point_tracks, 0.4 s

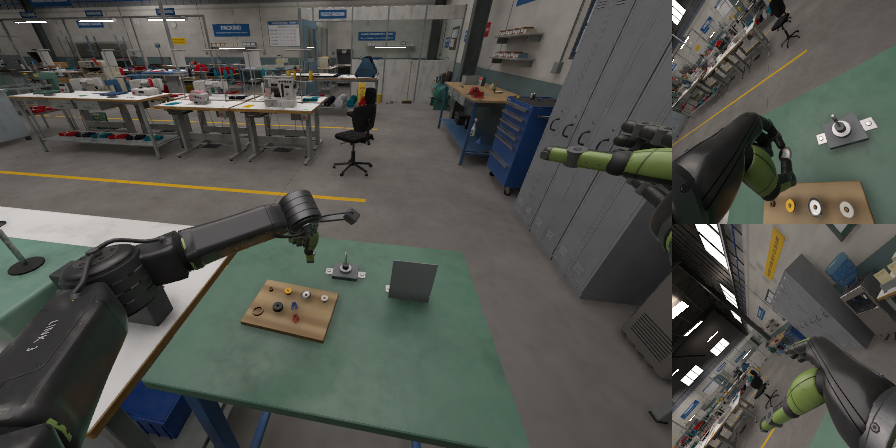R 292 -91 306, -32 -53 78, 94 -27 21, 96, tips 15 -12 123, 21 106 124, 4 106 125, -13 107 122, -28 104 102. L -66 80 695, -2 83 56, 10 56 -82, 8, tips 18 -30 107, 18 -62 108, 6 -45 65, -10 -41 58, -22 -41 52. Base. Camera 538, 0 -84 -54
0: (758.7, 187.7, 0.212)
1: (554.2, 153.1, 0.294)
2: (630.8, 132.0, 0.318)
3: (0.015, -0.012, 0.123)
4: (0.021, 0.106, 0.124)
5: (0.004, 0.106, 0.125)
6: (-0.013, 0.107, 0.122)
7: (-0.028, 0.104, 0.102)
10: (307.5, 214.5, 0.628)
11: (309.3, 257.7, 0.683)
12: (309.0, 250.6, 0.706)
13: (0.018, -0.030, 0.107)
14: (0.018, -0.062, 0.108)
15: (0.006, -0.045, 0.065)
16: (-0.010, -0.041, 0.058)
17: (-0.022, -0.041, 0.052)
base: (0.000, 0.000, 0.000)

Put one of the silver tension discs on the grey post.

0: (761.2, 188.0, 0.211)
1: (555.4, 153.2, 0.293)
2: (632.1, 131.9, 0.317)
10: (335.6, 210.4, 0.651)
11: (335.0, 251.4, 0.711)
12: (334.3, 246.6, 0.727)
13: (0.017, -0.032, 0.105)
14: (0.019, -0.057, 0.106)
16: (-0.011, -0.042, 0.058)
17: (-0.021, -0.041, 0.053)
